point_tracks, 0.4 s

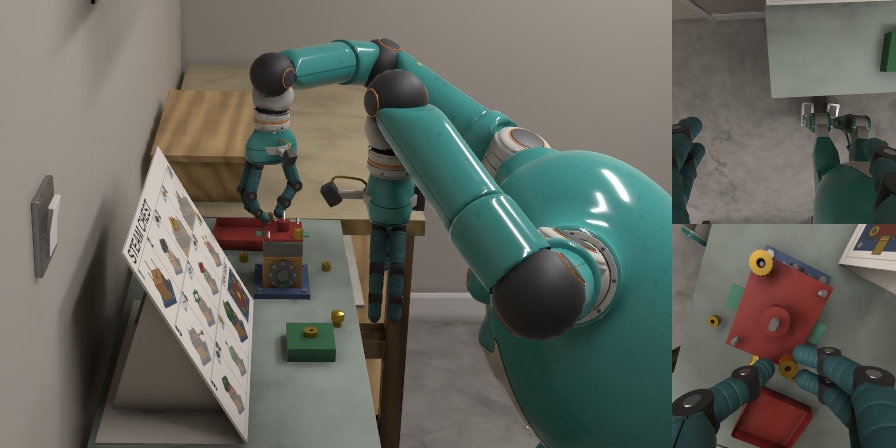R -111 -22 1886, -4 93 37, -86 16 -48, 15, tips 0 -16 146, 12 15 146, -12 16 146. L 60 74 1385, -4 93 37, 4 -37 93, 126, tips 0 75 145, 12 -74 147, -12 -74 147. Camera 792, 4 -93 -36
0: (270.3, 141.6, 1.842)
1: (278.5, 208.0, 1.895)
2: (260.0, 211.3, 1.878)
3: (0.000, -0.016, 0.146)
4: (0.012, 0.015, 0.146)
5: (-0.012, 0.016, 0.146)
10: (389.3, 191.8, 1.340)
11: (383.3, 259.2, 1.453)
12: (383.5, 308.9, 1.317)
13: (0.000, 0.075, 0.145)
14: (0.012, -0.074, 0.147)
15: (-0.012, -0.074, 0.147)

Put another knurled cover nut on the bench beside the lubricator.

0: (270.2, 141.6, 1.842)
1: (274.5, 208.8, 1.891)
2: (264.0, 210.6, 1.882)
3: (0.000, -0.012, 0.146)
4: (0.012, 0.008, 0.147)
5: (-0.012, 0.008, 0.147)
10: (389.3, 191.9, 1.340)
11: (383.4, 259.3, 1.453)
12: (383.6, 308.9, 1.317)
